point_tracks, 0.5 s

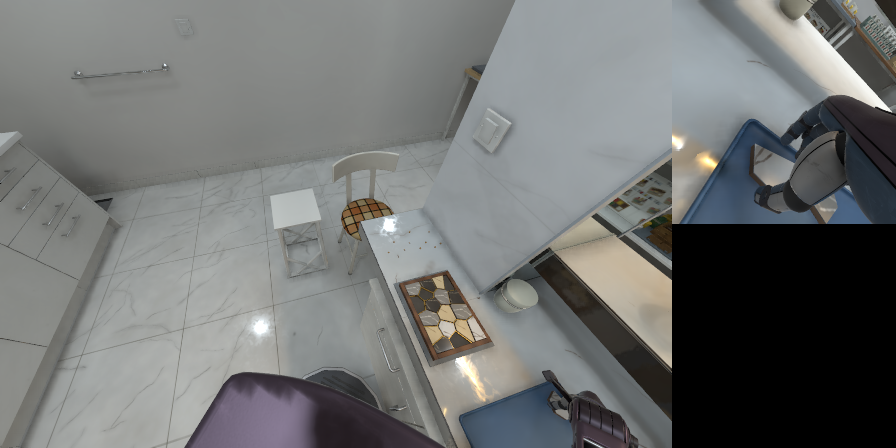R 571 447 563, 2 62 79, 98 -17 11, 30, tips 13 10 104, 13 69 106, 5 37 62, -8 34 55, -18 33 50. Base. Camera 767, 0 -62 -79
0: (606.6, 401.2, 0.469)
1: (553.4, 403.4, 0.561)
2: (570.9, 398.3, 0.566)
3: (0.013, 0.010, 0.104)
4: (0.013, 0.069, 0.106)
5: (0.005, 0.037, 0.062)
6: (-0.008, 0.034, 0.055)
7: (-0.018, 0.033, 0.050)
base: (0.000, 0.000, 0.000)

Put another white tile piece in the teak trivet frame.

0: (611.7, 407.1, 0.469)
1: (557.5, 408.4, 0.560)
2: (574.8, 402.9, 0.566)
3: (0.013, 0.010, 0.105)
5: (0.005, 0.037, 0.063)
6: (-0.008, 0.034, 0.056)
